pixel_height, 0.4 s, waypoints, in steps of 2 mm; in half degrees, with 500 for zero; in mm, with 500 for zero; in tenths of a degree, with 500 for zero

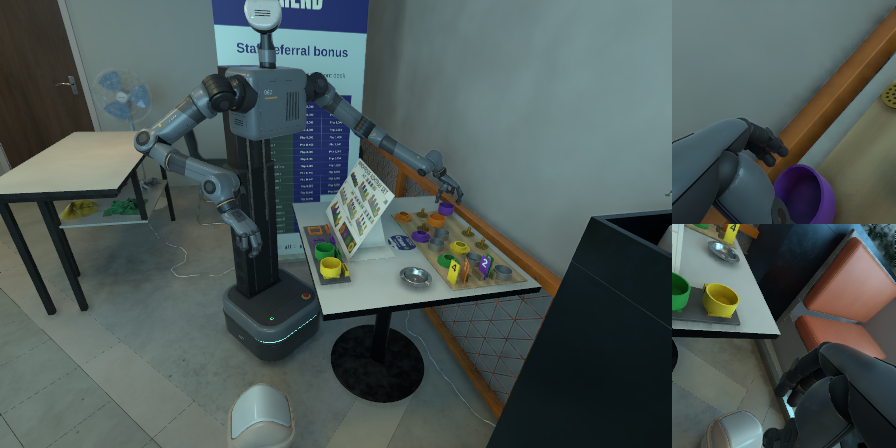R -252 604 921, -2 100 -1, 81 1 -59, 34, tips 17 22 123, 26 72 125, 6 72 124, -13 40 67. L 569 656 1491, 0 100 0, -100 0 1, 84, tips 17 4 123, 28 -97 125, 6 -97 125, -13 -40 66. Base. Camera 1484, 2 48 88, 100 -5 0

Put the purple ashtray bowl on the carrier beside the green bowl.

R247248440500500500501t500500500i500500500m500500500r500500500 L446204402500500500499t500498500i500501500m500501500r500500500
